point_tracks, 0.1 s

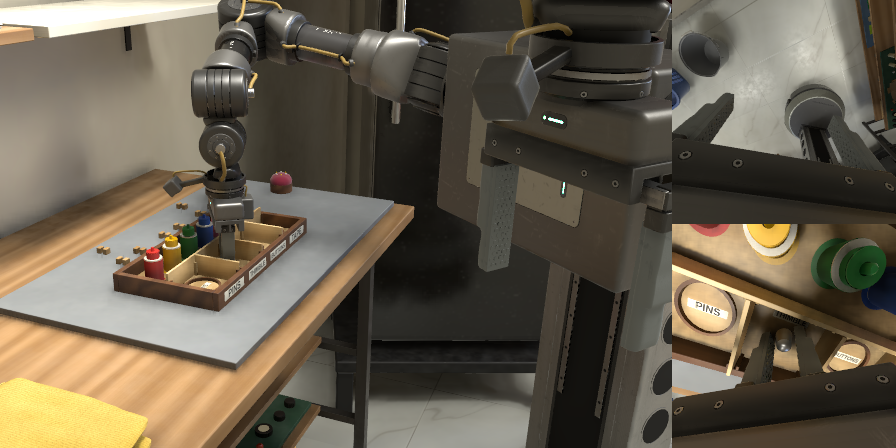R -185 62 1260, -2 93 36, -26 -35 90, 25. L 139 38 459, -2 93 36, -51 -32 80, 110. Camera 549, 2 -93 -36
0: (224.0, 192.6, 1.217)
1: (228.0, 264.7, 1.240)
2: (224.7, 254.3, 1.281)
10: (587.0, 91.0, 0.416)
11: (489.0, 247.8, 0.511)
12: (648.1, 329.5, 0.407)

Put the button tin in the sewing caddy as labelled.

0: (223.5, 181.1, 1.210)
1: (227.8, 254.7, 1.230)
2: (224.0, 243.0, 1.277)
10: (587.4, 90.8, 0.416)
11: (489.3, 247.6, 0.511)
12: (648.4, 329.3, 0.407)
